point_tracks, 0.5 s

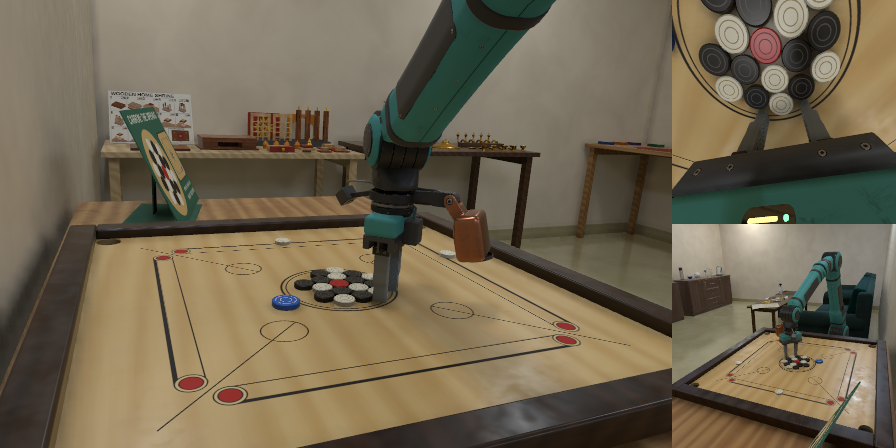R 77 98 785, -5 97 23, 40 -19 90, 45. Base. Camera 289, 5 -97 -23
0: (391.0, 210.7, 0.757)
1: (378.3, 293.8, 0.756)
2: (391.3, 280.9, 0.814)
base: (0.000, 0.000, 0.000)

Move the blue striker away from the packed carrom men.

0: (347.7, 195.5, 0.728)
1: (339.0, 284.0, 0.720)
2: (346.8, 267.9, 0.792)
